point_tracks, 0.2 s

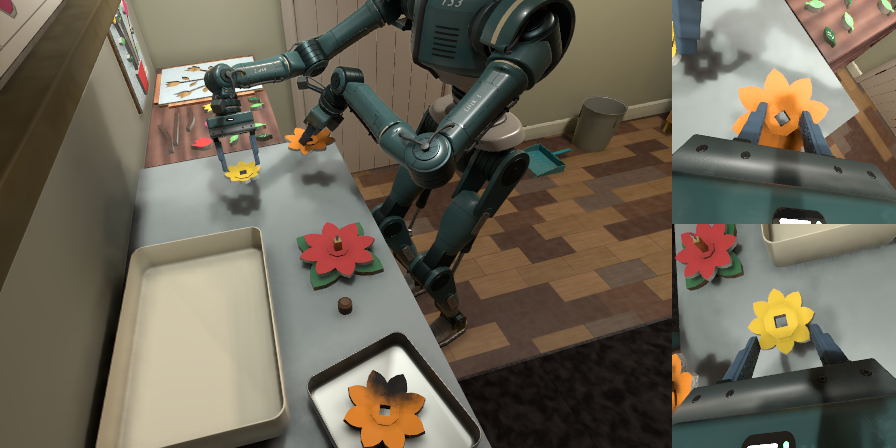R -239 -152 1044, 21 97 14, -96 23 -17, 70. L -71 -235 1106, -47 42 78, 49 -61 62, 46. Base. Camera 702, -5 -73 -68
0: (228.2, 114.5, 1.027)
1: (257.7, 158.8, 1.052)
2: (222.0, 166.3, 1.037)
10: (328.7, 105.5, 1.012)
11: (314.7, 128.7, 1.126)
12: (301.5, 140.4, 1.085)
base: (0.000, 0.000, 0.000)

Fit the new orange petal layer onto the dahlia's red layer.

0: (228.2, 114.6, 1.027)
1: (257.3, 159.0, 1.052)
2: (222.5, 166.3, 1.037)
10: (333.0, 116.1, 0.975)
11: (317.8, 139.3, 1.088)
12: (304.8, 151.4, 1.048)
